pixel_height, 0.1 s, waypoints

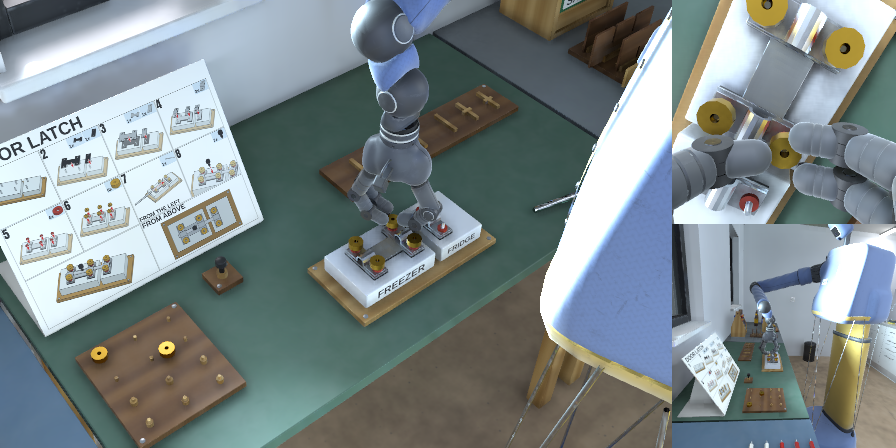R 102 1034 1046, 0 100 0, -89 0 45, 12, tips 0 -20 159, 15 12 160, -15 17 161. Base. Camera 1111, 1 71 71, 100 -1 0

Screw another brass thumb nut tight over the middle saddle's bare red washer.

R392218077500500500508t500496500i500505500m500505500 B500500500
